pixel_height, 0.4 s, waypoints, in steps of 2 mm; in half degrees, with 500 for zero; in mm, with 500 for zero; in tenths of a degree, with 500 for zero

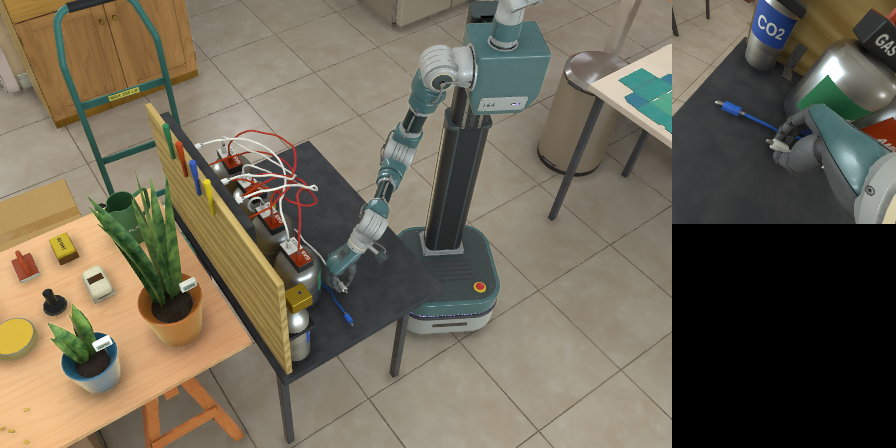R 31 1607 1096, 4 99 -11, -92 0 -40, 12, tips 14 33 124, 24 59 125, 6 61 125, -10 42 56, -22 42 51. Base. Camera 2334, 1 77 64, 100 -1 0

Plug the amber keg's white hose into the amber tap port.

R350263387496515517488t501517495i498490497m500494497r501499501l500500500 B500500500
